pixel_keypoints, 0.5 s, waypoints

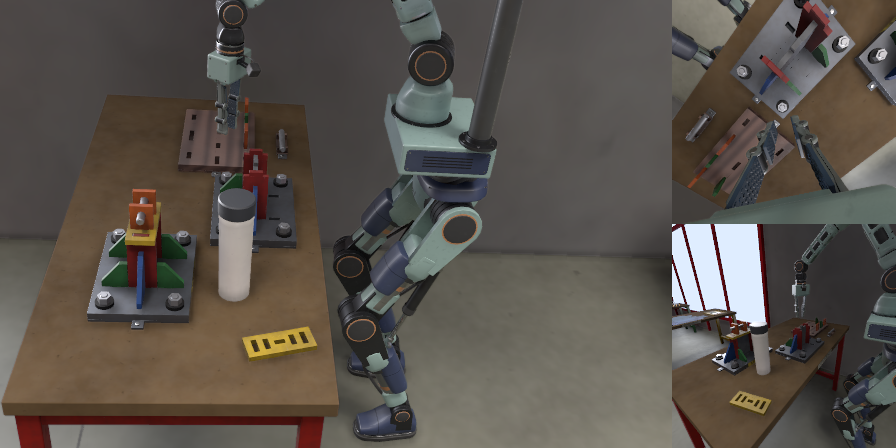R -262 -245 1907, -11 82 56, -45 46 -76, 27. Base. Camera 1839, 10 -82 -56

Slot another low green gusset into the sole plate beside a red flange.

R399261573406323567389327576 B500500500
